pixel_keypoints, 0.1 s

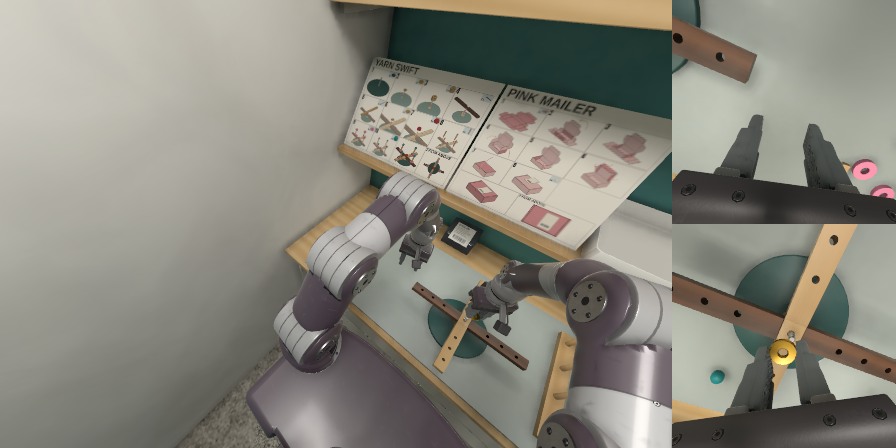R 421 269 675, 1 66 75, -98 -13 13, 27. L 266 143 815, 1 66 76, -87 -37 33, 44. Base. Camera 813, 0 -66 -75

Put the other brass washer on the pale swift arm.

R655603505638628508631626503 L566516540549540537568551536 B500500500
